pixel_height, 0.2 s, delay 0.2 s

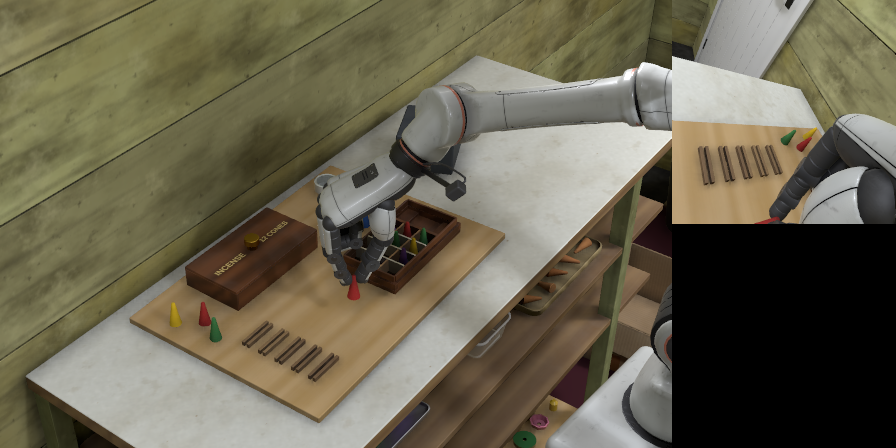R 6 1074 1337, -5 100 -1, -98 -6 -17, 0, tips 21 54 176, 24 77 178, 9 63 91, -14 58 81, -31 59 73. Camera 1182, -1 59 81, 100 2 0

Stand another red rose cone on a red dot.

R362228121501501499501t502515495i503484494m500501498r499503498l500501498
